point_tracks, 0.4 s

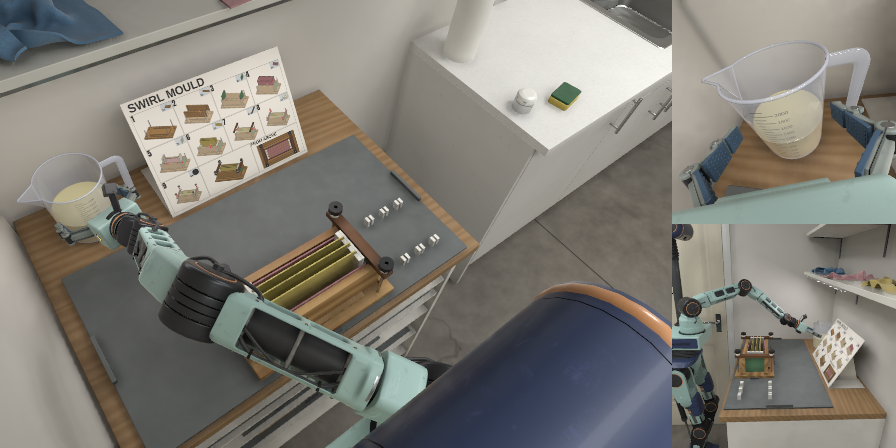R -570 -38 1136, -73 -24 64, 63 -61 49, 138. Base. Camera 1052, 8 -57 -82
0: (110.7, 218.9, 1.059)
1: (57.1, 227.6, 1.098)
2: (116.8, 187.2, 1.175)
base: (0.000, 0.000, 0.000)

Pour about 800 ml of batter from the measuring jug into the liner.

0: (110.9, 220.8, 1.066)
1: (57.4, 229.2, 1.104)
2: (116.9, 189.0, 1.181)
